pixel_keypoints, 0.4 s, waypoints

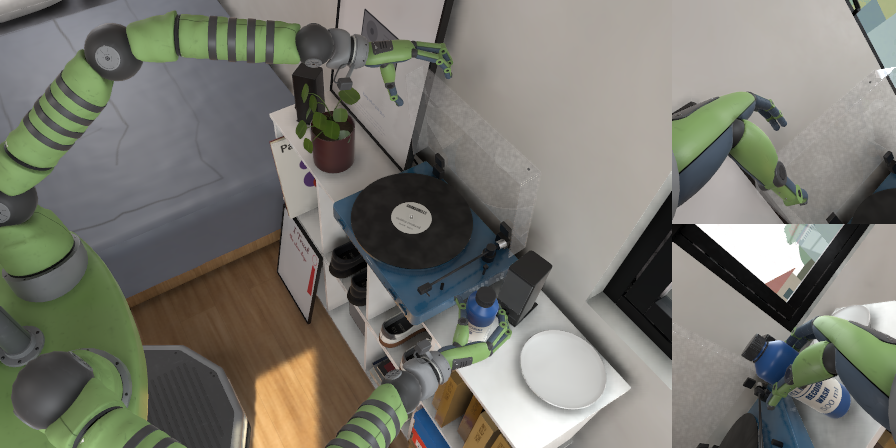R 290 171 1143, 30 -68 67, 95 21 -21, 62, tips 14 4 147, 22 80 145, 5 82 145. L 181 -290 1161, 61 39 69, -78 42 46, 102, tips 15 18 143, 23 -99 144, 6 -99 144. Camera 1158, -3 -61 -79

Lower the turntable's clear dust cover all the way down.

R632696519623618516656630519t503521502i499479496m500490498 L565252526570325523617267532i500500500m500500500
